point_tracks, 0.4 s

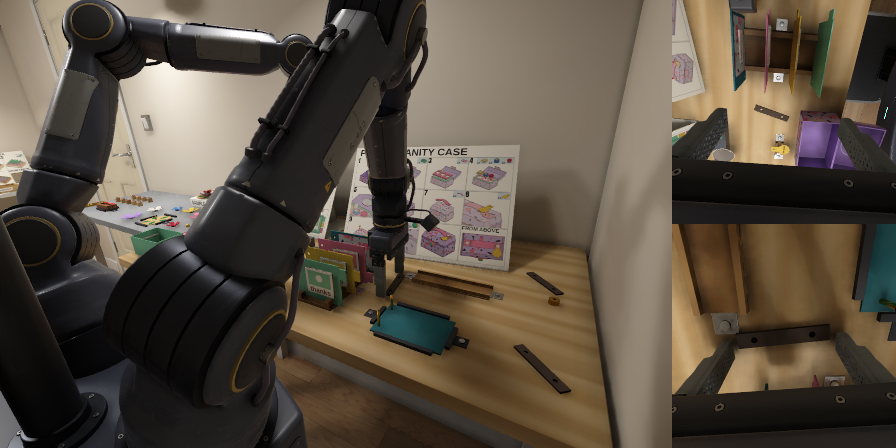R 121 121 697, 7 94 33, -50 32 -81, 101. L -56 -94 651, 7 94 33, -56 31 -77, 110. Base. Camera 369, -7 -94 -33
0: (388.7, 227.0, 0.657)
1: (398.9, 266.2, 0.745)
2: (379.1, 291.4, 0.648)
10: (301.7, 116.5, 0.611)
11: (286.3, 184.4, 0.601)
12: (326.2, 171.9, 0.700)
base: (0.000, 0.000, 0.000)

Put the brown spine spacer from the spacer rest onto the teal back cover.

0: (388.9, 228.1, 0.658)
1: (398.6, 267.7, 0.743)
2: (379.9, 291.6, 0.651)
